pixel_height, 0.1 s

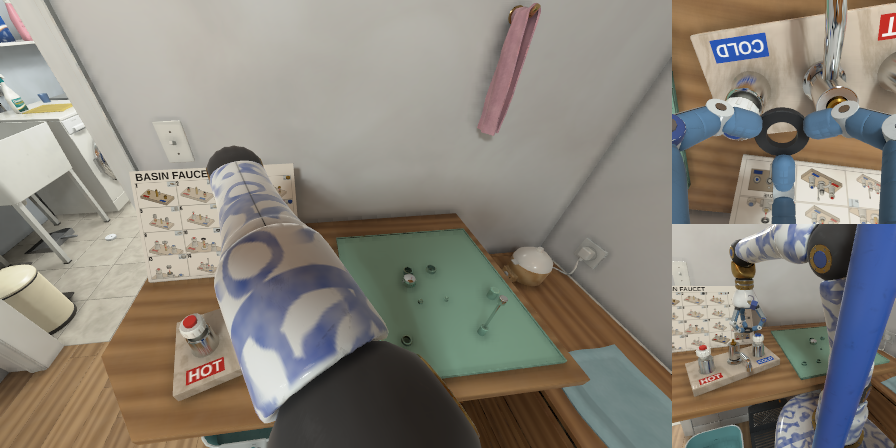R -134 415 315, 1 100 0, -97 1 25, 33, tips 0 -26 133, 21 12 132, -21 12 133. Base. Camera 571, 0 62 78, 100 0 0

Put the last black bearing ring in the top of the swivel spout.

R245291152500498501485t500506497i494497497m507495496 B500500500
